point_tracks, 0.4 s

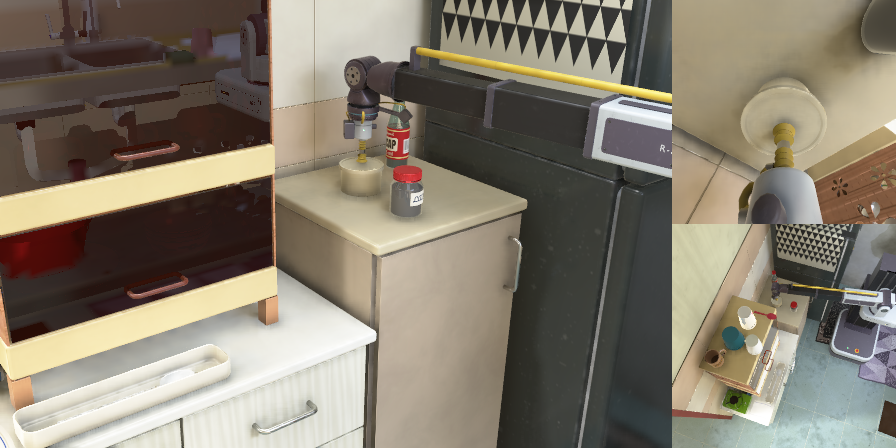R 57 -139 1772, -1 92 38, 9 38 -92, 0. Camera 622, 1 -92 -39
0: (362.2, 106.4, 1.726)
1: (360.3, 158.5, 1.781)
2: (361.4, 161.3, 1.763)

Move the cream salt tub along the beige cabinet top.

0: (362.1, 109.7, 1.729)
1: (360.1, 161.6, 1.784)
2: (361.3, 164.5, 1.766)
